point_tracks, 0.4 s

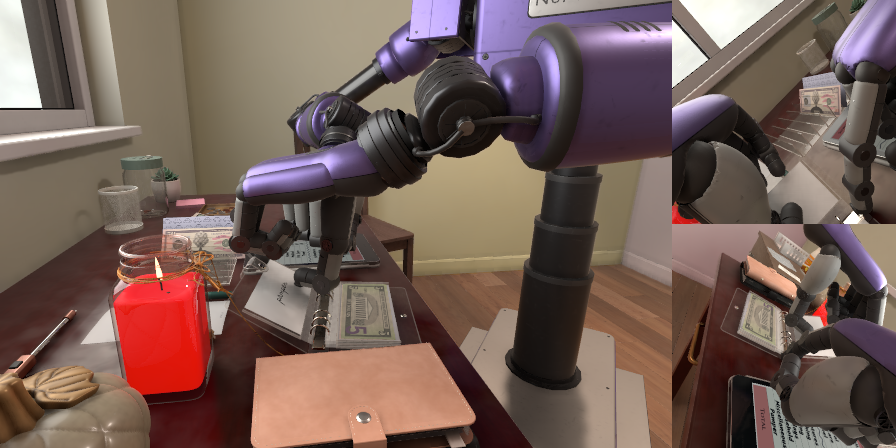R -4 77 762, -3 100 8, -30 7 -95, 0, tips 57 136 165, 50 192 213, 9 70 112, -17 66 103, -39 66 95. L -84 74 586, -29 88 37, 89 39 -23, 24, tips 29 -47 196, 29 -118 197, 11 -76 130, -17 -71 115, -37 -69 104. Camera 282, 0 -96 -28
0: (335.0, 200.7, 0.752)
1: (334.4, 262.4, 0.771)
2: (331.2, 264.1, 0.752)
3: (0.057, 0.136, 0.165)
4: (0.050, 0.192, 0.213)
5: (0.009, 0.070, 0.112)
6: (-0.017, 0.066, 0.103)
7: (-0.039, 0.066, 0.095)
10: (298.2, 199.8, 0.541)
11: (290.7, 279.5, 0.581)
12: (265.1, 267.2, 0.591)
13: (0.029, -0.047, 0.196)
14: (0.029, -0.118, 0.197)
15: (0.011, -0.076, 0.130)
16: (-0.017, -0.071, 0.115)
17: (-0.037, -0.069, 0.104)

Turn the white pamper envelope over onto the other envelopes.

0: (334.8, 201.8, 0.751)
1: (334.3, 263.3, 0.772)
2: (331.1, 265.2, 0.753)
4: (0.050, 0.191, 0.212)
5: (0.009, 0.070, 0.111)
6: (-0.017, 0.065, 0.103)
7: (-0.038, 0.066, 0.095)
10: (303.8, 201.0, 0.541)
11: (295.6, 280.7, 0.581)
12: (269.9, 268.3, 0.591)
17: (-0.036, -0.068, 0.105)
